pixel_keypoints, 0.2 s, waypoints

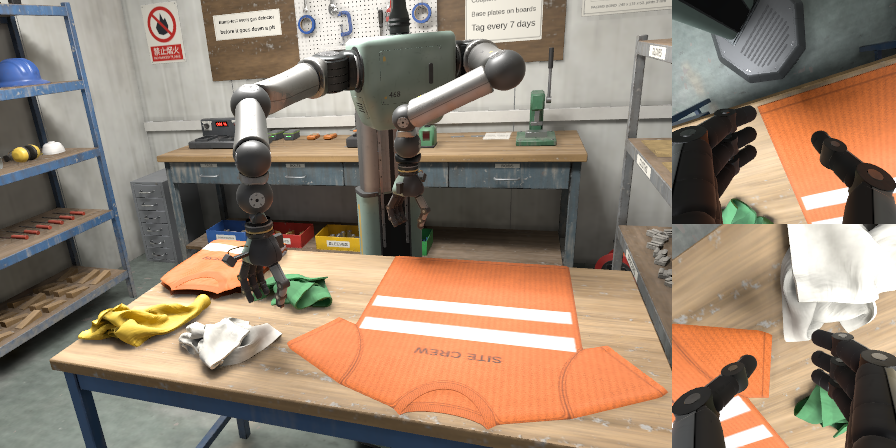R -151 161 1161, 8 94 33, -74 -16 65, 55, tips 0 -37 145, 23 36 147, 0 36 147, -23 36 147. L 221 -8 1555, 7 94 34, 74 17 -64, 55, tips 0 37 145, 23 -36 146, 0 -36 146, -23 -36 146. Base. Camera 1449, -8 -94 -33

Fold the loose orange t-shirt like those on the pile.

R425532500444613498420599502t500500500i500500500m500500500r500500500 L571437500584498498561491502t500500500i500500500m500500500r500500500 B520475566
